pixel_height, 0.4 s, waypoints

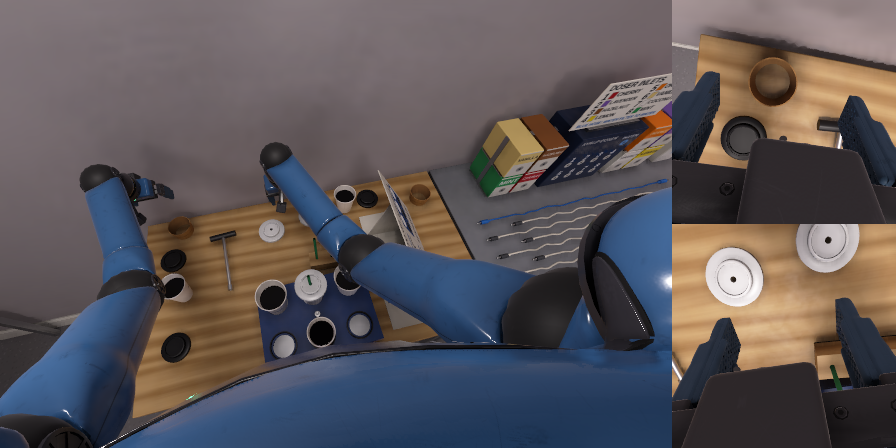R -148 739 518, -4 98 19, 97 -1 25, 76. L -551 725 505, -11 90 42, 97 0 25, 94. Base. Head -14 60. Camera 954, 0 87 50, 100 0 0

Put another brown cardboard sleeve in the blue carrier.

R287196216500500500500 L152196231500500500500 B511515500
